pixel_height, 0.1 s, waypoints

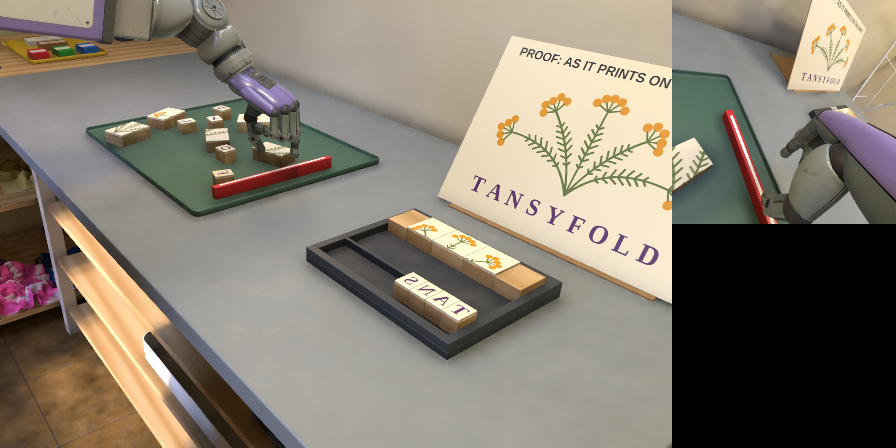R -90 374 990, 1 100 1, 95 -1 -30, 23, tips 15 18 122, 16 77 123, 6 36 87, -9 31 79, -18 32 70. Base. Camera 443, 1 46 89, 100 -2 0

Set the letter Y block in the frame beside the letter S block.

R255130069500526501499t500499500i500499500m500499499r500500499l501500500 B500500500
